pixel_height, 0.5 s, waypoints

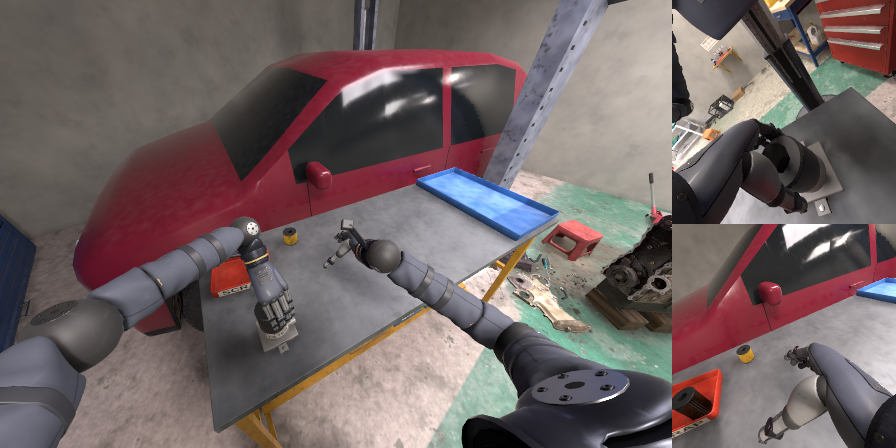R -9 482 485, -68 70 21, 29 0 96, 96, tips 15 -12 123, 22 106 124, 4 106 125, -12 107 122, -28 104 102. L -178 550 330, -1 100 0, -58 -1 81, 91, tips 15 7 124, 21 -100 125, 4 -100 125, -13 -100 122, -28 -100 105. Base. Camera 656, 0 62 79, 100 0 0

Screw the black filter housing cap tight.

R332250174t500500501i500500500m500500500r500499501l500501500 L269310106500384499500t500501500i500500500m500500500r500500500l500501501 B500500500
